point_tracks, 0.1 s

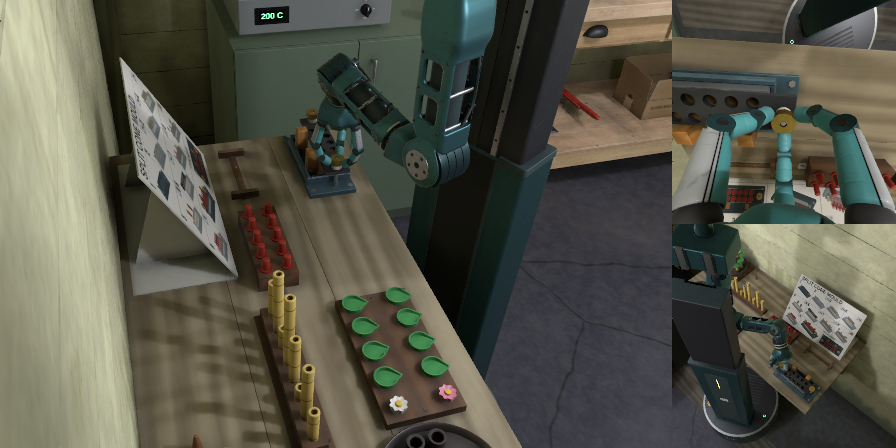R 3 -144 1475, -6 77 64, -16 63 -76, 27, tips 0 -22 152, 19 11 152, -19 11 152. Base. Camera 1741, 6 -77 -64
0: (339.8, 107.6, 1.398)
1: (338.1, 150.2, 1.493)
2: (334.6, 162.3, 1.457)
3: (0.000, -0.022, 0.152)
4: (0.019, 0.011, 0.152)
5: (-0.019, 0.011, 0.152)
base: (0.000, 0.000, 0.000)

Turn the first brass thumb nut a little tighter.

0: (340.1, 103.5, 1.392)
1: (338.7, 146.1, 1.488)
2: (334.7, 159.2, 1.449)
3: (0.000, -0.025, 0.152)
4: (0.021, 0.012, 0.152)
5: (-0.021, 0.012, 0.152)
